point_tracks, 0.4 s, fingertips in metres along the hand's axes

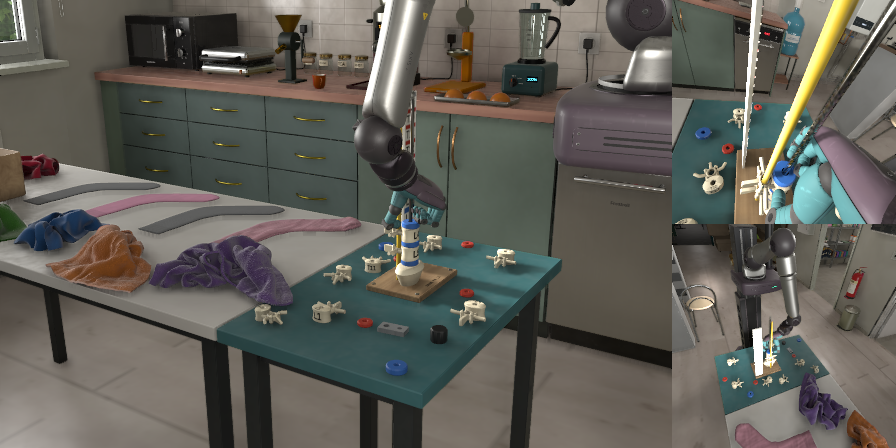R 135 6 1377, -14 80 59, 90 -15 40, 28, tips 16 17 107, 16 76 108, 6 44 73, -10 41 63, -21 39 58. Base. Camera 561, -1 -95 -32
0: (422.9, 171.1, 1.306)
1: (398.0, 228.3, 1.367)
2: (420.6, 224.5, 1.387)
3 thumb: (0.016, 0.017, 0.107)
4 index: (0.016, 0.076, 0.108)
5 middle: (0.006, 0.044, 0.073)
6 ring: (-0.010, 0.041, 0.063)
7 little: (-0.021, 0.039, 0.058)
base: (0.000, 0.000, 0.000)

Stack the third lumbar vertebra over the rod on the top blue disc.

0: (436.9, 170.9, 1.290)
1: (407.2, 231.2, 1.337)
2: (425.7, 226.0, 1.368)
4 index: (0.016, 0.077, 0.108)
5 middle: (0.006, 0.043, 0.075)
6 ring: (-0.010, 0.041, 0.066)
7 little: (-0.021, 0.039, 0.060)
